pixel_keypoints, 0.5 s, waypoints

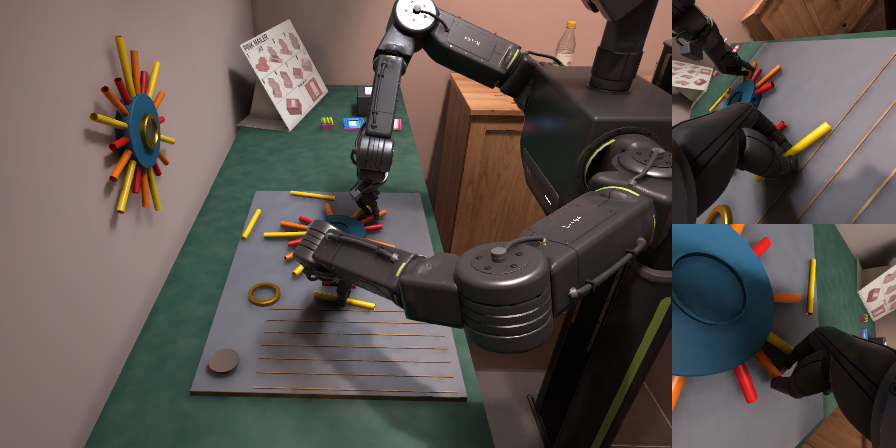R 85 -21 1132, 42 74 52, -58 -22 79, 0, tips 12 32 105, 13 50 106, 5 37 57, -8 35 51, -18 34 46. L 16 135 909, -1 84 55, -27 53 -81, 1, tips 12 -29 104, 13 -48 105, 6 -36 60, -8 -34 53, -18 -33 48. Base. Camera 635, 0 -84 -55

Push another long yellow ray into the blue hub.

R509425493t500504499i500496499m500500500r500500500l500500500 L509528499506612501509604496t500494498i501506498m500499496r500499497l500499497 B500500500
